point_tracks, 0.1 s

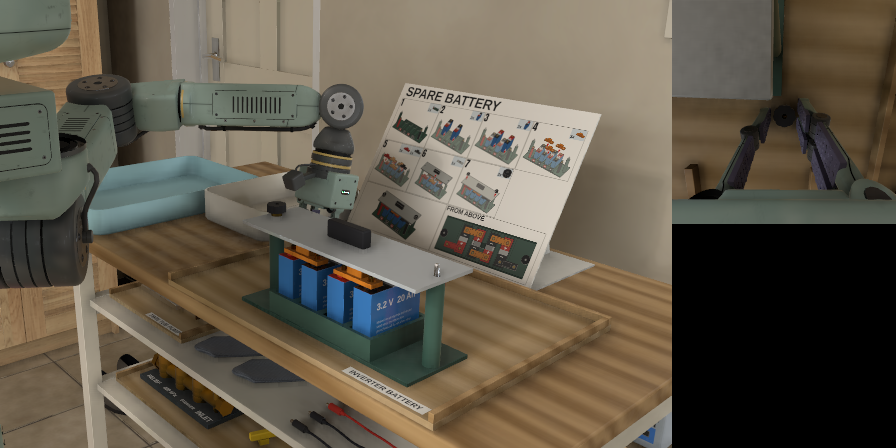R -38 60 1221, -19 97 14, -69 -23 68, 34. Base. Camera 471, 2 -95 -31
0: (325.4, 186.5, 1.204)
1: (322.7, 265.7, 1.203)
2: (299.8, 256.6, 1.239)
base: (0.000, 0.000, 0.000)

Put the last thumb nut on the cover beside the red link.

0: (325.2, 186.6, 1.204)
1: (318.3, 264.1, 1.209)
2: (303.5, 258.2, 1.233)
